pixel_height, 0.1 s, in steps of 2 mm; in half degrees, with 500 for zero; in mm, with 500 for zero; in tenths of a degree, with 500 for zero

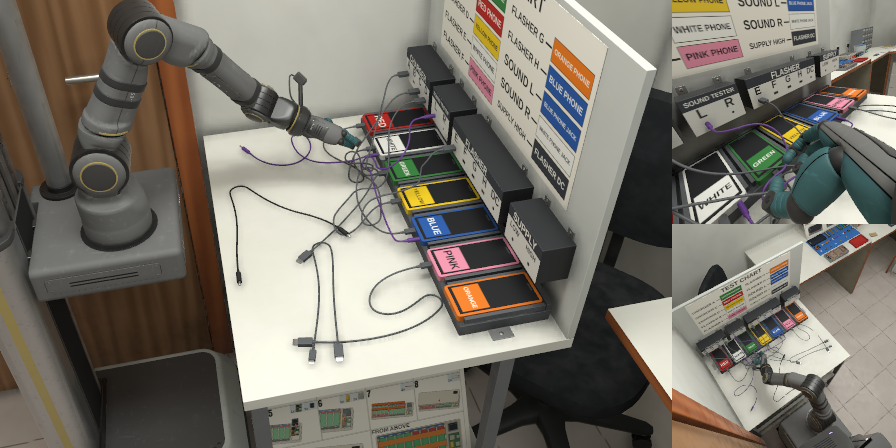R 23 842 1272, 60 58 55, 65 5 -76, 10, tips 14 23 91, 15 55 91, 5 36 62. Base. Camera 1760, -1 65 76, 100 1 0

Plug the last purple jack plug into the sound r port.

R338129457491467500499t500499500m500500501 B500500500
